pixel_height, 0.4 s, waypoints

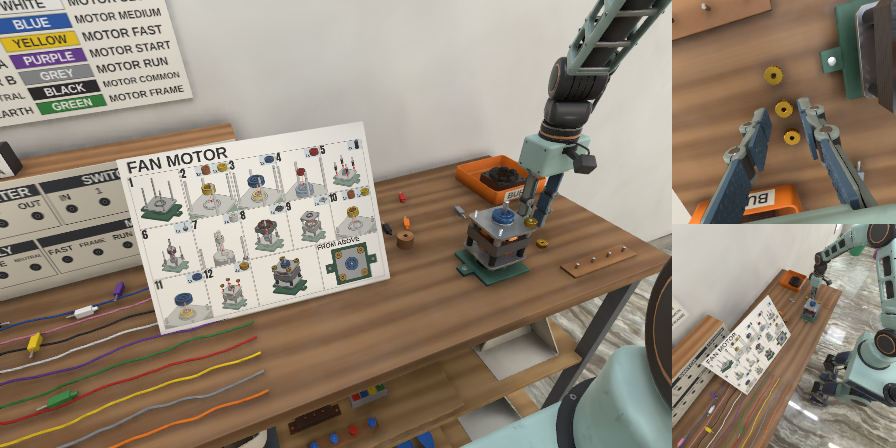R 384 443 595, 0 100 0, -94 0 -35, 33. Base. Camera 489, -3 59 81, 100 6 0

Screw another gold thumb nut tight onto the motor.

R528226026500501500476
